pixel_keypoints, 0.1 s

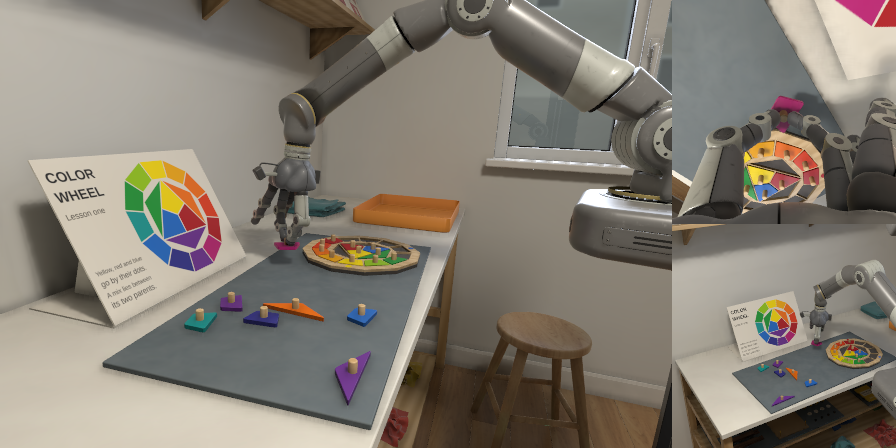R -112 22 1007, -14 97 21, -57 -26 78, 8, tips 0 -17 176, 30 115 166, 0 14 179, -30 106 171. Camera 341, 4 -97 -23

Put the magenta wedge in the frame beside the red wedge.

R474433547470507548466504541t500505498i500500500m500491497r500500500
